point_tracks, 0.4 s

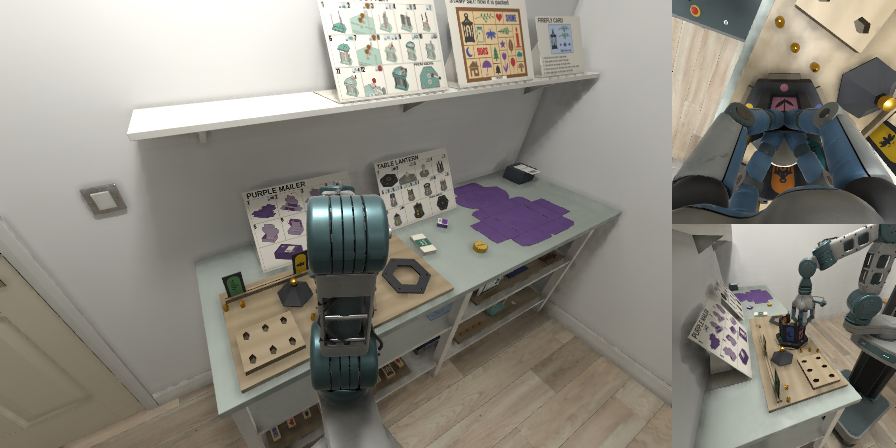R -1 175 783, 0 81 58, -23 -57 79, 6, tips 0 -12 157, 13 0 157, 0 13 157, -12 0 158. Base. Camera 752, 0 -81 -58
0: (334.8, 253.2, 0.713)
1: (335.9, 288.9, 0.772)
2: (333.8, 282.0, 0.793)
3: (0.000, -0.012, 0.157)
4: (0.013, 0.000, 0.157)
5: (0.000, 0.013, 0.157)
6: (-0.012, 0.000, 0.158)
base: (0.000, 0.000, 0.000)

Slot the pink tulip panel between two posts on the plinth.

0: (334.8, 249.1, 0.705)
1: (336.8, 288.3, 0.756)
2: (332.9, 275.9, 0.793)
3: (0.000, -0.024, 0.157)
4: (0.024, 0.000, 0.157)
5: (0.000, 0.024, 0.157)
6: (-0.024, 0.000, 0.157)
